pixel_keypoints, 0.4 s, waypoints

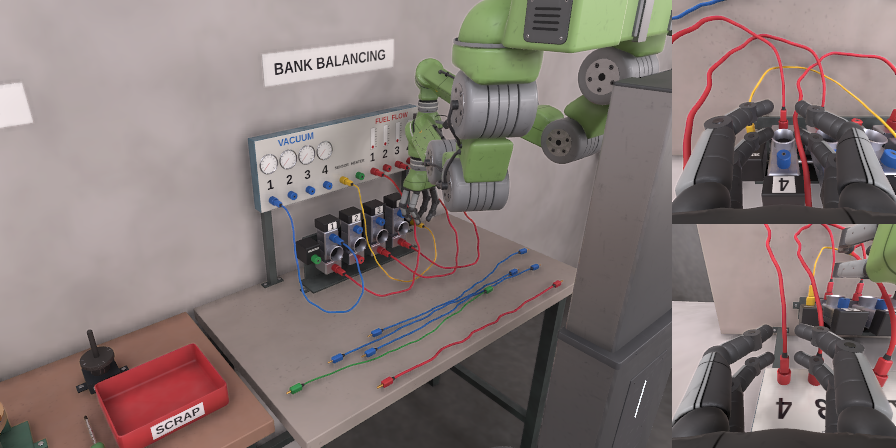R 279 -202 1585, 4 91 42, -77 29 -56, 23, tips 18 -19 147, 18 20 147, -18 20 147, -18 -20 147. L 242 -21 1494, 3 91 41, -82 26 -51, 23, tips 18 19 147, 18 -20 147, -18 -20 147, -18 20 147. Base. Camera 1590, -3 -90 -43

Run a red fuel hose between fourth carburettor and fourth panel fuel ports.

R592342494594398493587402496t500500500i500500499m500500500r500500500 L585428494577490493590484497t500500500i500500500m500500500r500500500 B420500500
